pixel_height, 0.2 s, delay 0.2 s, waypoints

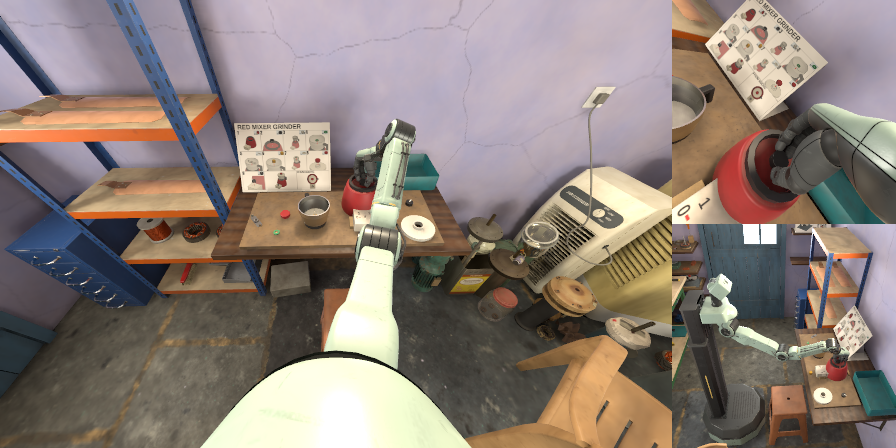R 111 513 738, -1 100 1, -44 -2 90, 25, tips 19 34 148, 31 78 150, 8 77 149, -13 49 76. Base. Head 0 46. Camera 665, 0 72 70, 100 0 0

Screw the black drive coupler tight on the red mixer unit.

R363179151500572500485t502510498i499494499m500497499r500501495 B500500500 E499500
